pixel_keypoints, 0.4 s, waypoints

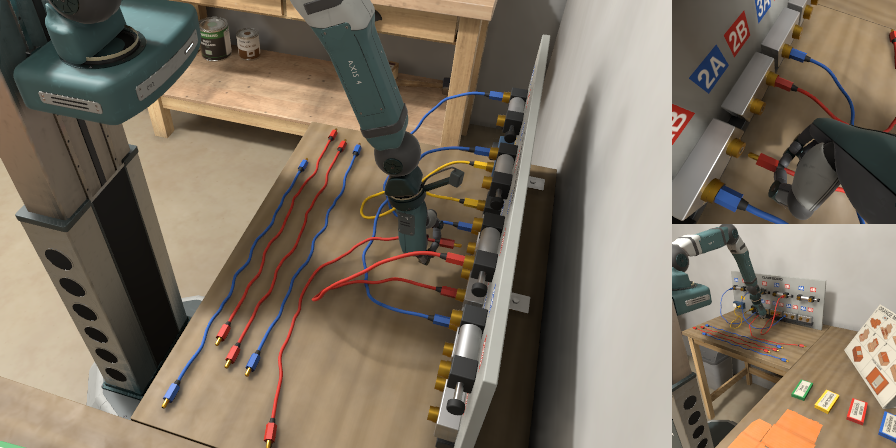R 189 37 1119, 54 20 81, -31 95 -3, 0, tips 17 34 108, 19 51 108, 6 46 61. Base. Camera 874, 0 -71 -71

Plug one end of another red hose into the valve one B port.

R575511497605521497602536497t502514492i503487492m500499501 B500500500
